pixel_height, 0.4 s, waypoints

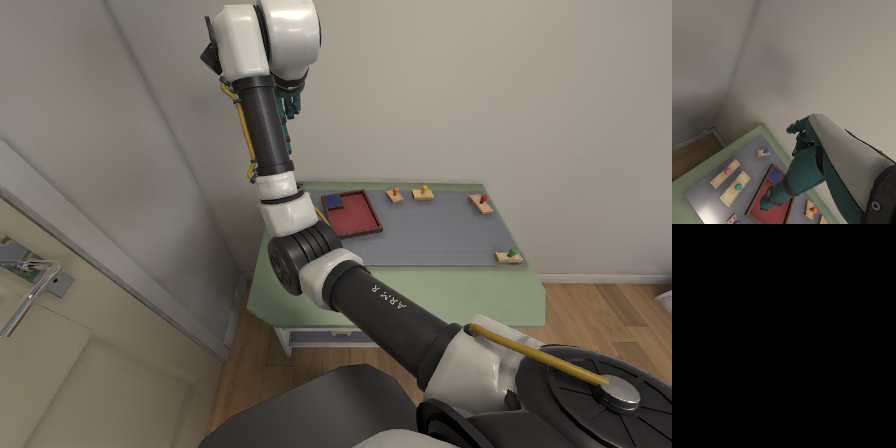R -112 283 495, 0 100 0, -38 0 93, 72, tips 15 -12 123, 16 105 124, 6 44 74, -10 40 66, -21 39 60. Base. Camera 622, 2 76 65, 100 -2 0

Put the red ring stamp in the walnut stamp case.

R291135332500500500482t500514501i499487501m500500500r500500500l500500500 B500500500
